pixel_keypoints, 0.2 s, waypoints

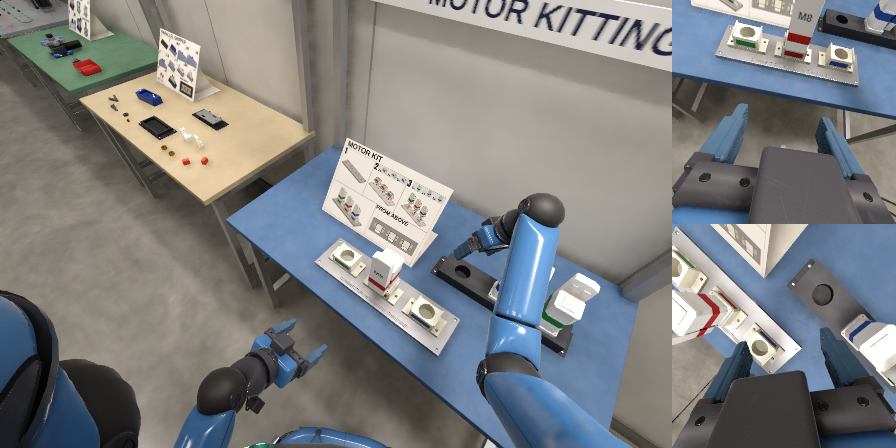R 360 72 783, -17 43 89, 97 -10 23, 82. L -68 255 672, 50 -6 86, 77 49 -41, 82. Base. Camera 903, 0 -64 -77

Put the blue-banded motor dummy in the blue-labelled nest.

R693519485641551482671535495 L431706500 B500500500
